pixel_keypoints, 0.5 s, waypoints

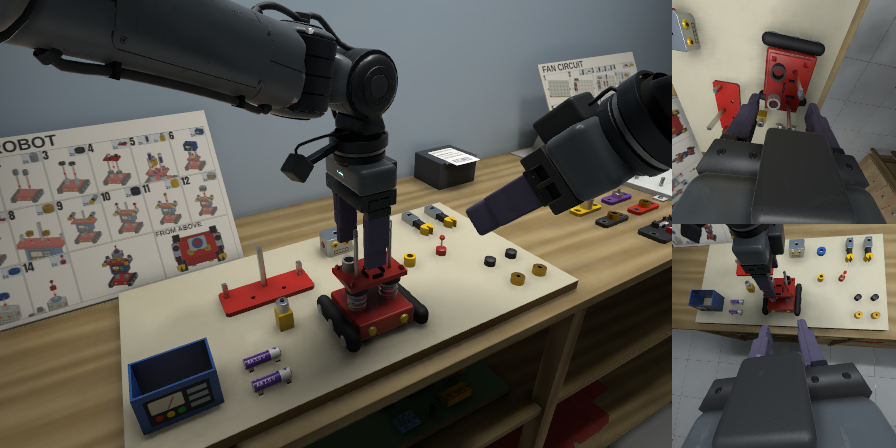R 155 -14 387, -41 38 83, 78 -32 54, 38. L 33 28 544, 4 88 47, 44 41 -80, 66. Base. Camera 430, -4 -88 -47

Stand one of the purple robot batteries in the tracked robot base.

R786373500643491500677463500 L503410429501563449485537396 B500500500
